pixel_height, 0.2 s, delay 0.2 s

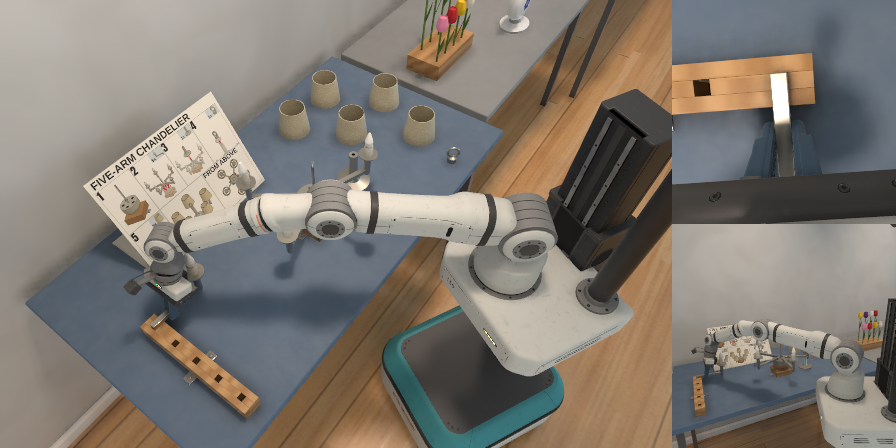R -421 1113 596, -16 96 -23, -80 0 60, 14. Base. Camera 1157, -2 79 61, 100 2 0

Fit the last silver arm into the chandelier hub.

R168306065500500500486
